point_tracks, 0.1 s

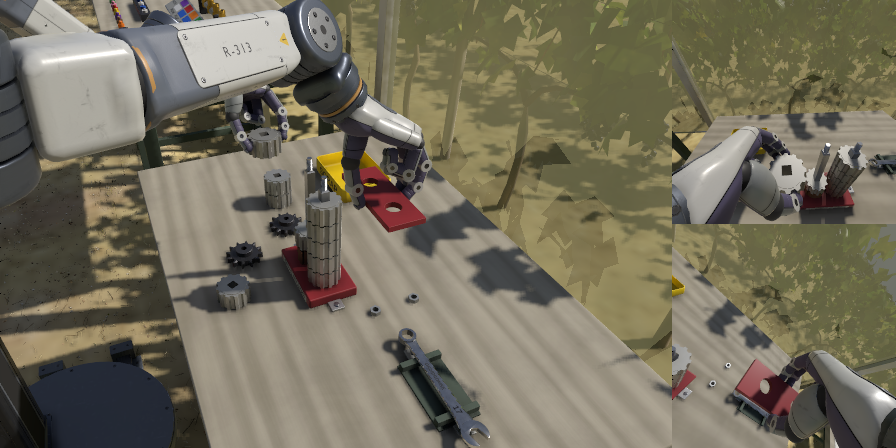R 58 -39 670, 4 87 50, 92 -23 33, 45, tips 15 16 124, 23 76 126, 6 76 125, -10 43 56, -22 41 51. L -121 -146 915, 34 93 15, -78 37 -50, 50, tips 15 -12 125, 23 -77 125, 6 -78 126, -10 -42 56, -22 -42 51. Base. Camera 677, 1 -79 -61
0: (381.6, 97.2, 0.610)
1: (357.9, 197.2, 0.659)
2: (403.9, 186.3, 0.680)
3: (0.015, 0.016, 0.124)
4: (0.023, 0.076, 0.126)
5: (0.006, 0.076, 0.125)
6: (-0.010, 0.043, 0.056)
7: (-0.022, 0.041, 0.051)
10: (237.8, 69.1, 0.897)
11: (246.0, 143.5, 0.897)
12: (280.9, 131.6, 0.932)
13: (0.015, -0.012, 0.125)
14: (0.023, -0.077, 0.125)
15: (0.006, -0.078, 0.126)
16: (-0.010, -0.042, 0.056)
17: (-0.022, -0.042, 0.051)
base: (0.000, 0.000, 0.000)

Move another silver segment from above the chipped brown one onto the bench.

0: (381.4, 97.0, 0.609)
1: (363.2, 195.8, 0.661)
2: (398.6, 187.4, 0.677)
3: (0.015, 0.037, 0.120)
4: (0.022, 0.065, 0.124)
5: (0.006, 0.066, 0.122)
6: (-0.011, 0.043, 0.056)
7: (-0.021, 0.041, 0.052)
10: (226.9, 92.2, 0.939)
11: (238.4, 162.0, 0.944)
12: (265.1, 152.4, 0.972)
13: (0.017, -0.040, 0.119)
14: (0.023, -0.064, 0.123)
15: (0.005, -0.064, 0.122)
16: (-0.011, -0.042, 0.056)
